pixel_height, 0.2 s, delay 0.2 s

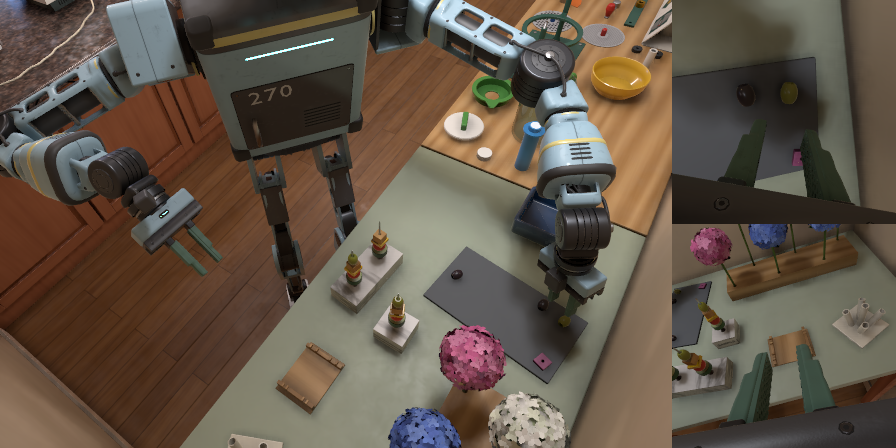R -269 681 434, 64 58 -51, -63 0 -78, 24. L 381 876 434, 10 98 -15, 45 -18 -87, 33. Base. Camera 972, -6 80 59, 100 7 0

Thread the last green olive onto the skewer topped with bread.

R207262291 L571305076500494503500 B500500500
